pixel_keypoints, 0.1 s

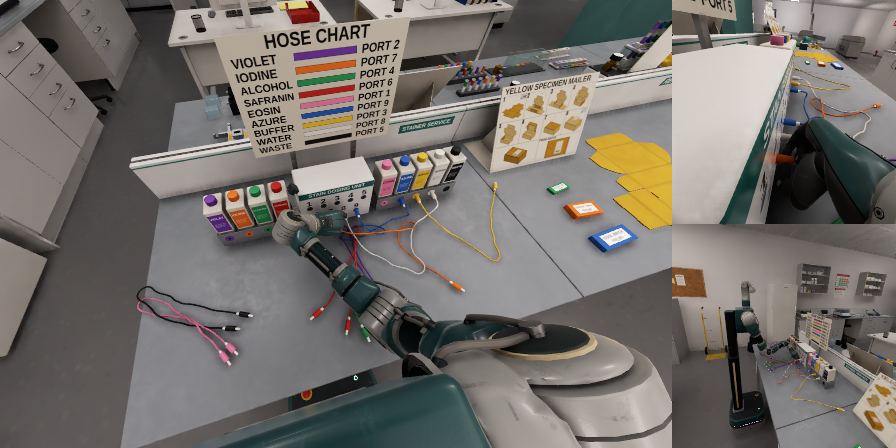R -13 -17 807, 3 3 100, 99 -15 -3, 1, tips 14 35 106, 18 58 108, 6 44 67, -10 42 59, -22 41 52. Base. Head -15 56. Camera 1512, 0 -56 -83

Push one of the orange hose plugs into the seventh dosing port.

R493488499490492499500489499t504491502i499509500m500500503r500499504l501498507 B500500500
